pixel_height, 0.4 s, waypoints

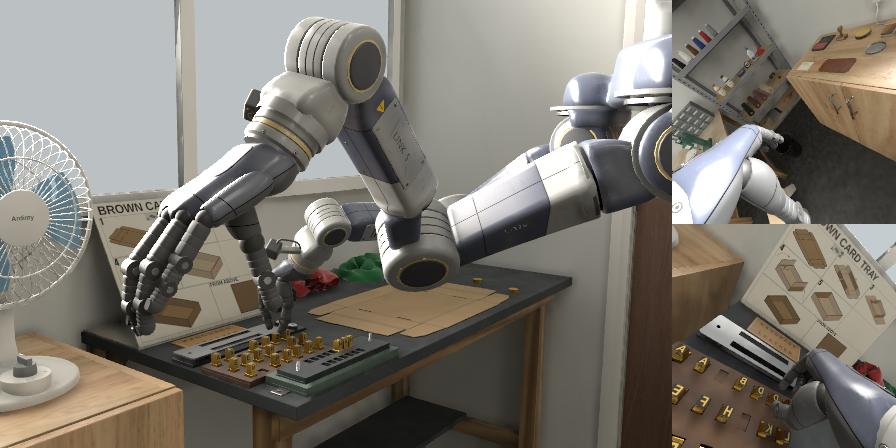R -111 357 1213, -2 100 2, -73 -3 68, 9, tips 15 30 124, 15 63 126, 6 43 74, -10 40 66, -22 39 60. L -106 143 541, 0 100 0, 85 0 52, 96, tips 15 12 123, 21 -106 124, 4 -106 125, -13 -107 122, -28 -104 102. Base. Camera 406, 0 13 99, 100 -1 0

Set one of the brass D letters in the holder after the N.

R274332034500500500491t500507500i502490500m500500499r500500500l500500500 L207304263
